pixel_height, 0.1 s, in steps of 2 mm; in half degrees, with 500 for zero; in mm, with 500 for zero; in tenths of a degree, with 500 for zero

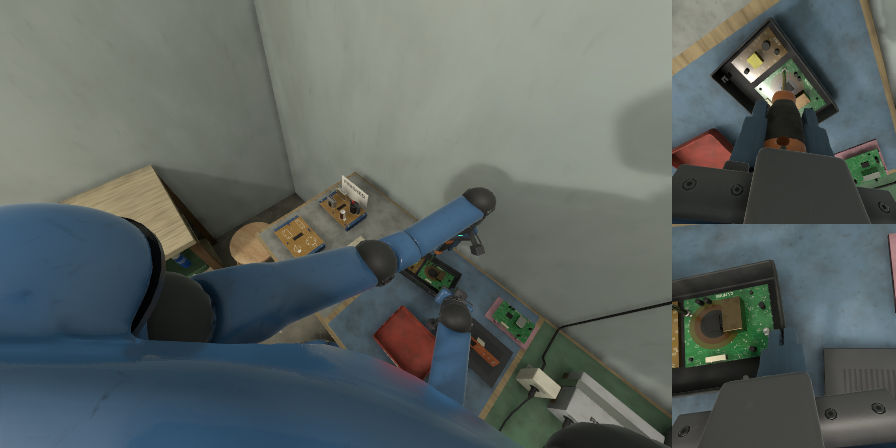R 403 777 239, 43 74 52, 76 1 -65, 2. L 356 656 360, 0 100 0, 100 0 0, 33. Base. Camera 1622, 0 83 56, 100 0 0

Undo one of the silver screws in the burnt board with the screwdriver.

R451292423500500500498 L442245482501504500490 B500500500
